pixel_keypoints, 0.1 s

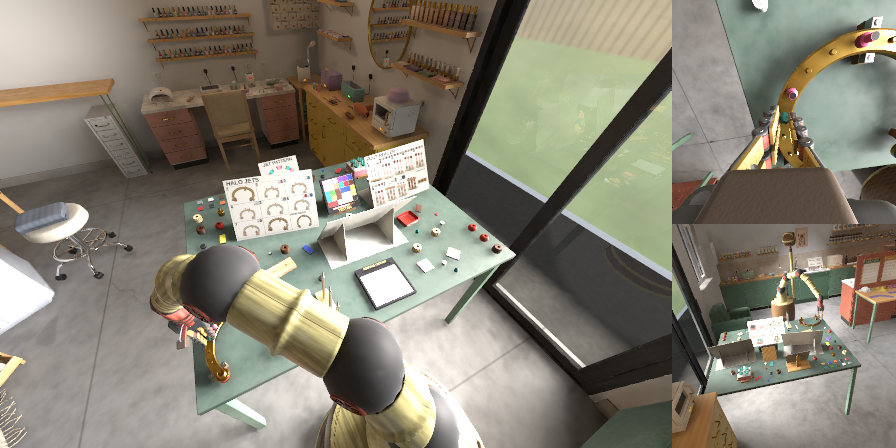R -443 389 848, -1 69 72, 95 -21 21, 15. Base. Camera 949, 1 -70 -72

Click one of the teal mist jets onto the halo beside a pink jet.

R360647509369669510376667506 B500500500
